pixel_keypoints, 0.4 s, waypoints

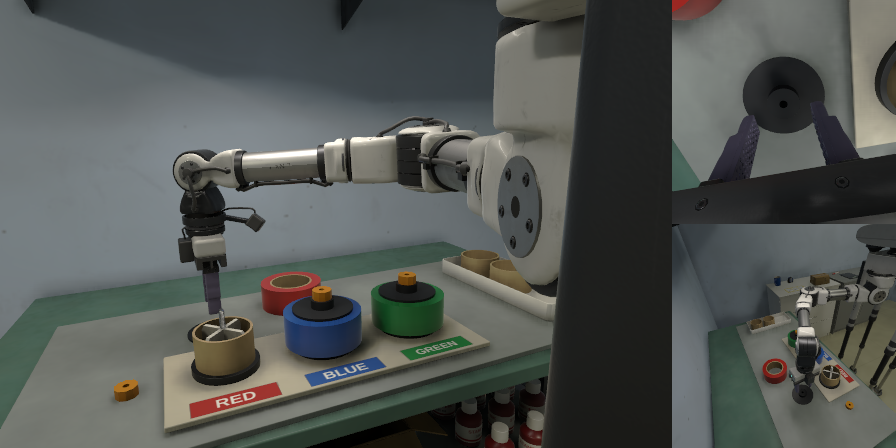R -213 132 730, 3 98 21, 38 19 -91, 50. Base. Camera 1140, -4 -98 -21

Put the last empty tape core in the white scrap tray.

R370465402374563436381595372 B500500500
